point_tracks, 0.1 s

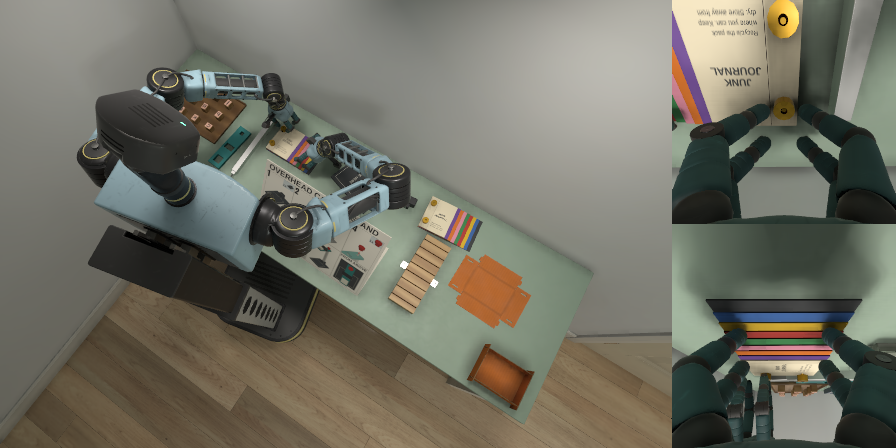R -102 -254 1359, -47 -6 88, -54 81 -24, 69, tips 18 -42 131, 19 43 131, -19 44 131, -19 -44 131. L -183 -368 1387, 6 23 97, -83 -53 18, 26, tips 19 21 131, 19 -21 131, -19 -21 131, -19 21 131. Base. Camera 2009, -2 -30 -95
0: (321.2, 147.9, 1.253)
1: (313.6, 142.4, 1.369)
2: (299.5, 161.4, 1.348)
3: (0.018, -0.042, 0.131)
4: (0.019, 0.043, 0.131)
5: (-0.019, 0.044, 0.131)
6: (-0.019, -0.044, 0.131)
10: (277.9, 104.7, 1.271)
11: (279.8, 119.2, 1.392)
12: (289.9, 125.4, 1.383)
13: (0.019, 0.021, 0.131)
14: (0.019, -0.021, 0.131)
15: (-0.019, -0.021, 0.131)
16: (-0.019, 0.021, 0.131)
base: (0.000, 0.000, 0.000)

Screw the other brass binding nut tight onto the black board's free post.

0: (321.4, 148.9, 1.259)
1: (313.9, 143.1, 1.376)
2: (299.4, 162.8, 1.353)
3: (0.019, -0.045, 0.132)
4: (0.019, 0.045, 0.131)
5: (-0.019, 0.045, 0.131)
6: (-0.019, -0.045, 0.131)
10: (276.7, 104.3, 1.272)
11: (275.9, 121.7, 1.390)
12: (288.4, 121.3, 1.389)
13: (0.019, 0.022, 0.131)
16: (-0.019, 0.021, 0.132)
